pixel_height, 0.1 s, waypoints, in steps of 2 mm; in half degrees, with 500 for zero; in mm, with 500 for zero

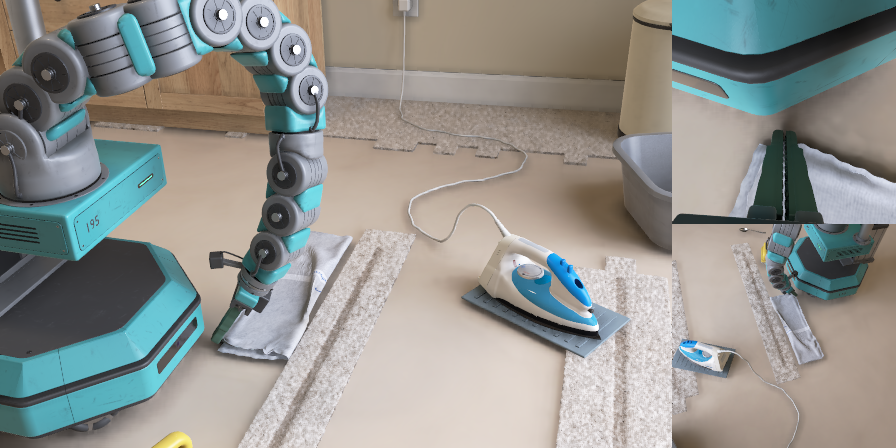R -268 866 1173, -56 83 4, 8 0 100, 2. Camera 885, -3 48 88, 100 5 0

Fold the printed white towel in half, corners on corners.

R226320024501501499499
